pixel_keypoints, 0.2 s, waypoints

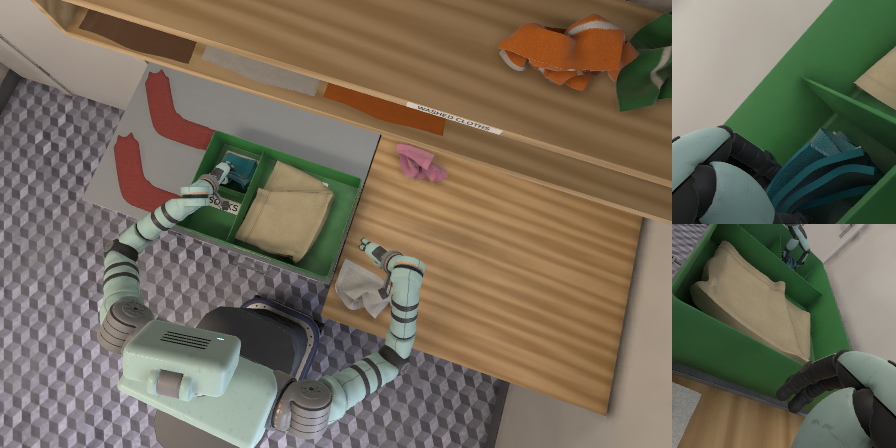R 106 96 1160, 0 20 98, -67 -73 15, 56, tips 12 4 104, 18 73 105, 3 74 105. L -350 -164 1304, 8 1 100, -33 94 1, 11, tips 13 -25 105, 18 -48 106, 4 -48 105. Base. Camera 2073, 0 -21 -98

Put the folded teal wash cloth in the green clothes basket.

R538538500542559501527534499t500500500i500500500m500500500 L383416503395429503396420503t500496499i500502500m500500499 B500500500
